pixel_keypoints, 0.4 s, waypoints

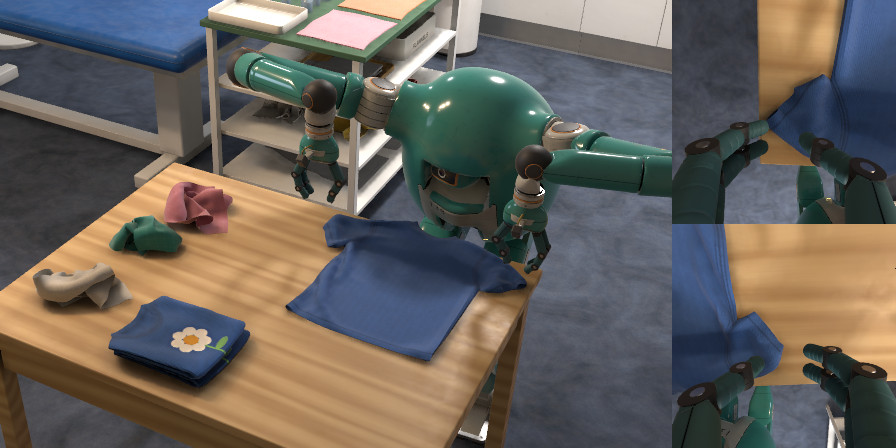R -38 -69 2094, -2 84 54, -89 -26 37, 40, tips 0 -29 146, 12 28 147, -12 27 147. L 382 77 1973, -2 83 55, -89 -27 37, 31, tips 0 24 145, 12 -24 146, -12 -24 146. Base. Camera 1978, 2 -84 -55

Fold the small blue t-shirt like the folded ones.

R483381500495458499469446501t500500500i500500500m500500500 L687505515667570515692581514t500503501i500498501m500498501
